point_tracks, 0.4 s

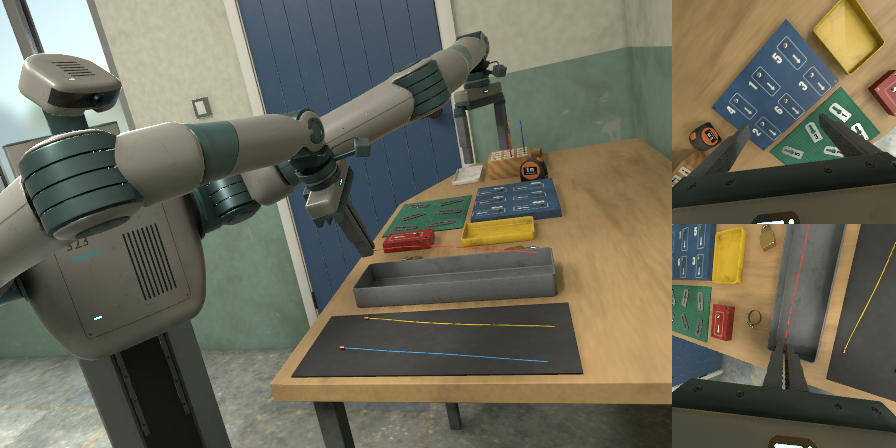R 55 43 931, 45 71 55, -18 67 -72, 5. L 389 -186 1301, 22 94 25, -81 32 -50, 128. Camera 1185, -22 -94 -25
0: (335.6, 198.5, 0.865)
1: (365.9, 241.5, 0.940)
2: (364.0, 251.1, 0.922)
10: (478.9, 104.3, 1.271)
11: (466.5, 158.4, 1.264)
12: (504.3, 143.9, 1.338)

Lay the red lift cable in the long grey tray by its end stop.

0: (344.9, 235.0, 0.883)
1: (373.8, 275.3, 0.955)
2: (372.4, 283.5, 0.941)
